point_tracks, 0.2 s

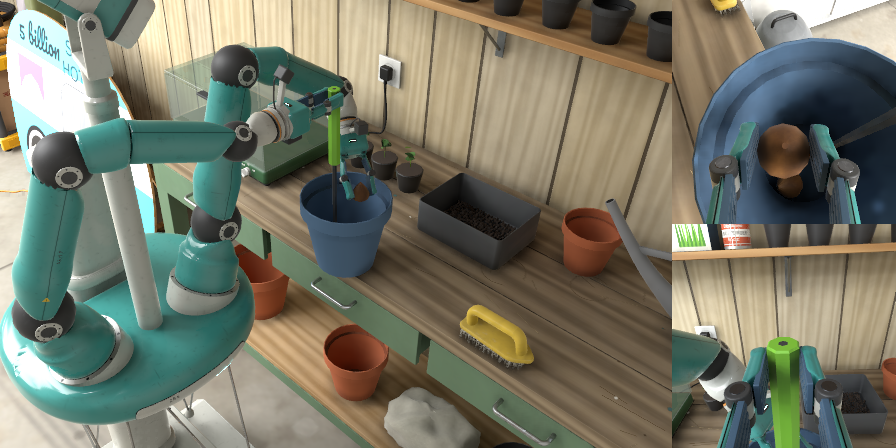R -11 -246 1328, 70 -43 57, 71 42 -56, 23. L 55 -74 1517, 23 97 -10, -94 19 -27, 40. Camera 1938, 0 -80 -60
0: (283.6, 118.5, 1.260)
1: (321.4, 93.9, 1.340)
2: (337.2, 100.9, 1.316)
10: (347.6, 138.4, 1.529)
11: (347.3, 192.2, 1.509)
12: (372.2, 187.4, 1.525)

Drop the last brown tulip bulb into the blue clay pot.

0: (283.6, 118.5, 1.260)
1: (323.4, 94.9, 1.337)
2: (335.1, 100.0, 1.319)
10: (348.7, 146.1, 1.531)
11: (345.3, 200.6, 1.509)
12: (376.5, 194.4, 1.529)
